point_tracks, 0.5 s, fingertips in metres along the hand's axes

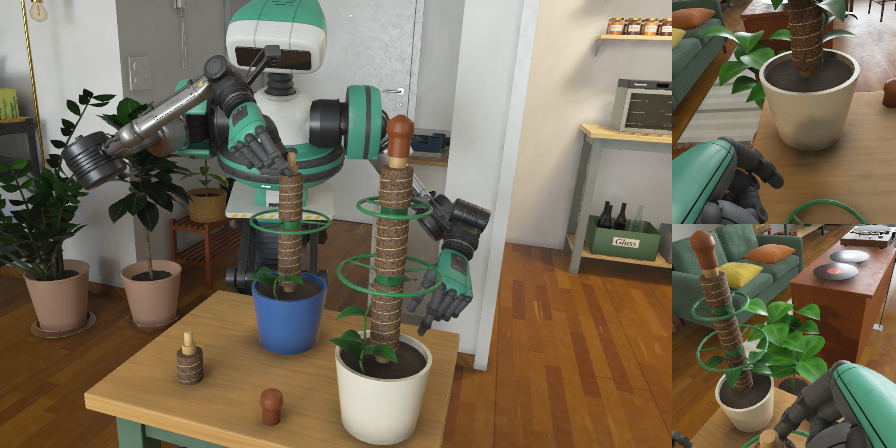R -83 -97 896, 61 76 21, -8 33 -94, 15, tips 15 24 125, 16 62 126, 6 45 63, -10 43 56, -22 42 51. L 148 168 941, -53 82 21, -6 -29 96, 49, tips 15 -3 124, 15 -91 126, 6 -43 74, -10 -40 66, -22 -39 59. Base. Camera 516, 4 -95 -30
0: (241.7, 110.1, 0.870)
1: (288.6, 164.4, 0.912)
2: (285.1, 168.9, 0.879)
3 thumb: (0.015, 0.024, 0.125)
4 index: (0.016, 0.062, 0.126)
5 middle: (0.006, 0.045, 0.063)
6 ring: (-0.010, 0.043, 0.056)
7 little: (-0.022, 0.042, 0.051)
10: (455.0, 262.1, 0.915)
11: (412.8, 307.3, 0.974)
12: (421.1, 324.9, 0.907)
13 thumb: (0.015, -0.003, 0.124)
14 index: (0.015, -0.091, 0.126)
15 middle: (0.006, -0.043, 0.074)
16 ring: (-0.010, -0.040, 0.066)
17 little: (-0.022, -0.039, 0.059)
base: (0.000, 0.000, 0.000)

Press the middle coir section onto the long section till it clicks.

0: (243.7, 118.7, 0.872)
1: (288.8, 174.0, 0.909)
2: (286.8, 176.9, 0.890)
3 thumb: (0.016, 0.037, 0.121)
4 index: (0.017, 0.049, 0.122)
5 middle: (0.006, 0.045, 0.062)
7 little: (-0.021, 0.041, 0.052)
10: (455.0, 261.9, 0.915)
11: (412.9, 307.2, 0.973)
12: (421.1, 324.8, 0.907)
17 little: (-0.021, -0.039, 0.059)
